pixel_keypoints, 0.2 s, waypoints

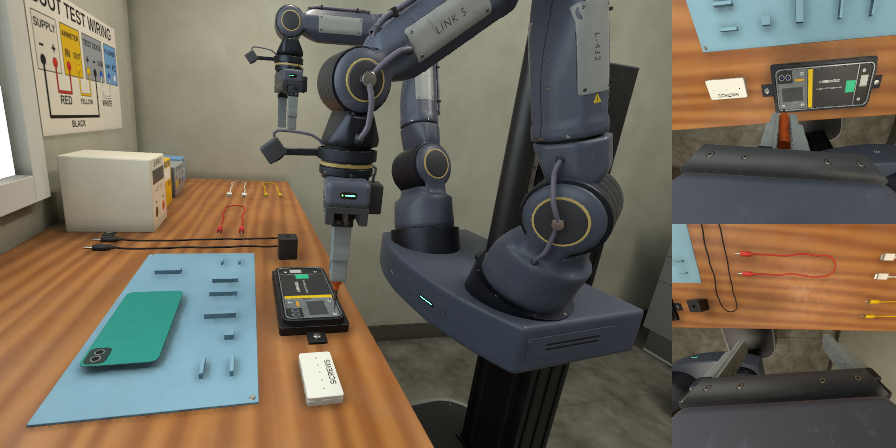R -123 -250 909, -7 96 27, -32 -28 90, 110. L 3 57 468, -7 96 28, -5 -28 96, 14. Camera 1085, 7 -96 -27

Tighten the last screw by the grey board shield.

R452272500455350500445348500 L508427501501561488502570515
